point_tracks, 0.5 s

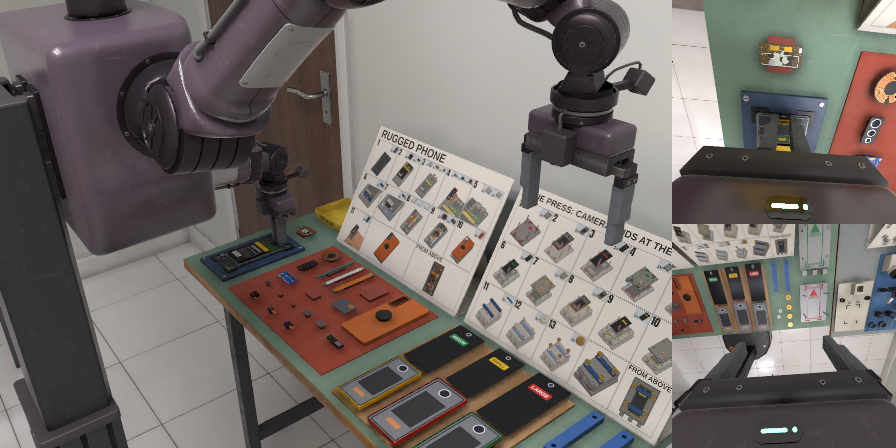R 275 -11 812, 5 88 47, 57 36 -74, 110. L -139 31 1693, 6 88 47, 57 35 -74, 15. Base. Camera 838, -6 -88 -47
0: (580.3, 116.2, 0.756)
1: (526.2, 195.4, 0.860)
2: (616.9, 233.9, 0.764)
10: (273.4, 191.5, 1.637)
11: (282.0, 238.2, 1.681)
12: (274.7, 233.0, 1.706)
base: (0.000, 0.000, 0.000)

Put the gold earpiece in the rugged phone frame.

0: (580.0, 116.2, 0.756)
1: (526.1, 195.4, 0.860)
2: (616.8, 233.9, 0.764)
10: (273.2, 191.2, 1.636)
11: (283.4, 239.1, 1.674)
12: (273.0, 231.6, 1.711)
